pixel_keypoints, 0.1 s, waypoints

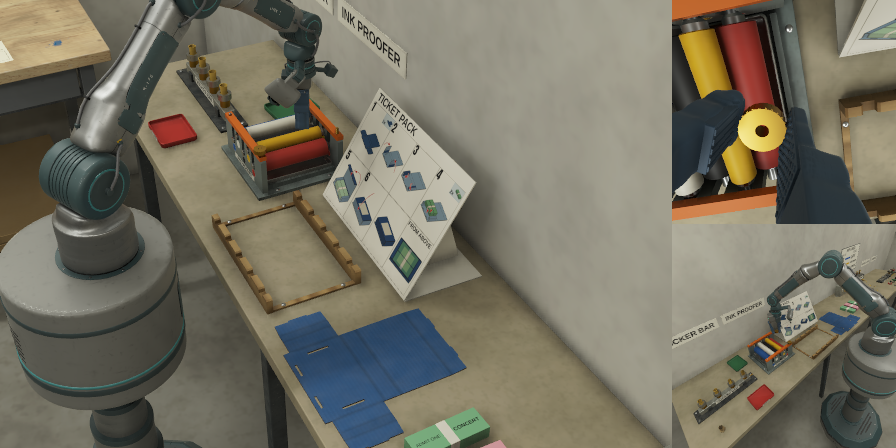R -80 -241 2189, 0 79 61, -2 61 -79, 28. Base. Camera 1324, -1 -79 -61

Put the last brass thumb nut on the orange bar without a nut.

R492282508491345502495351514 B500500500
